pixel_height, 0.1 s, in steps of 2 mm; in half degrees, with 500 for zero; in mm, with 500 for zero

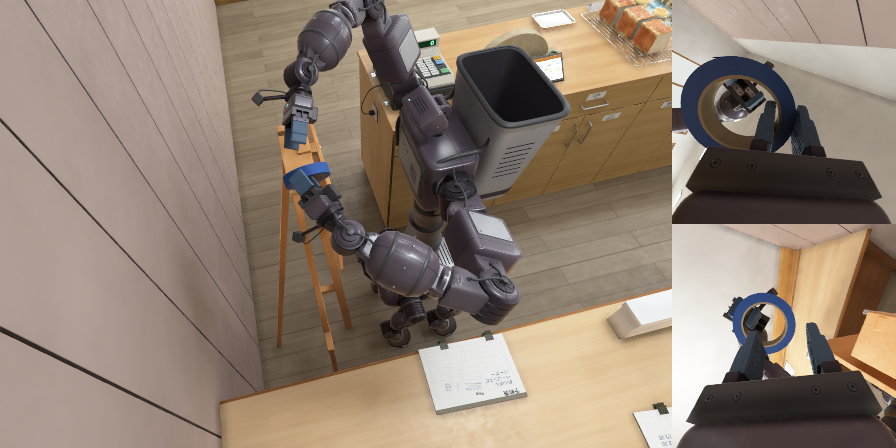R -148 736 754, -11 46 -88, -41 78 46, 52. L -126 727 625, -59 -32 74, -29 -77 -56, 22. Camera 2378, -5 82 56, 100 6 0

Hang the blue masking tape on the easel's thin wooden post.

R293142820499507494500 L297168833508499503478
